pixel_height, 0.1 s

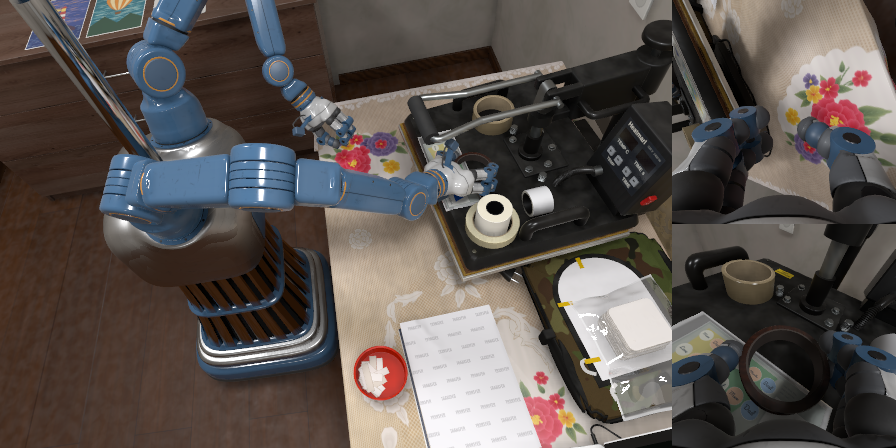R 167 847 654, 69 41 60, 69 -12 -71, 74, tips 0 -49 116, 15 42 118, -16 53 117. L -126 899 821, 56 74 -37, -71 66 26, 24, tips 0 24 116, 15 -22 117, -15 -22 117. Camera 1053, -12 84 53, 99 15 0

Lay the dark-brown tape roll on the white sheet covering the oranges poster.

R468166205500500500485t500508500i500500500m501488500 L338137154500500500501t500500500i500500500m500499500
